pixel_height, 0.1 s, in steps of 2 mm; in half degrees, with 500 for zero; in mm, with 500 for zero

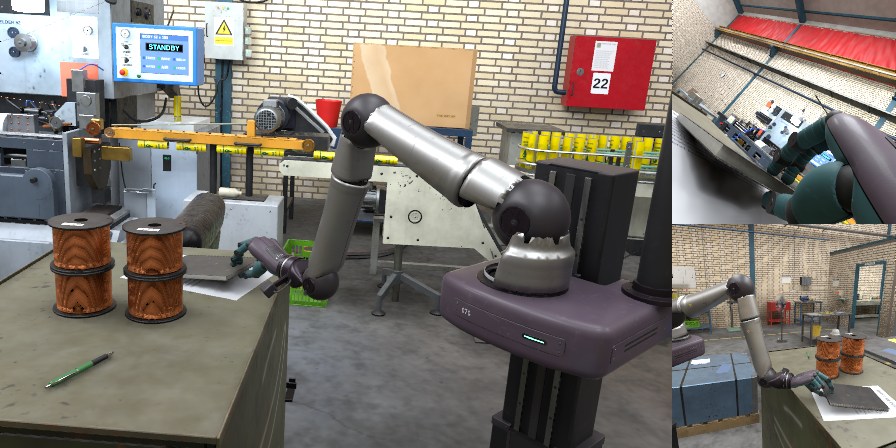R -190 481 1390, -59 57 57, -47 -82 34, 13, tips 17 30 126, 24 58 126, 6 59 125, -10 43 56, -22 42 51. Camera 1564, 1 26 97, 100 -6 0

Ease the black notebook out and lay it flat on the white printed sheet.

R240272534494500498487t500514496i499495499m500495499r500500500l500500500
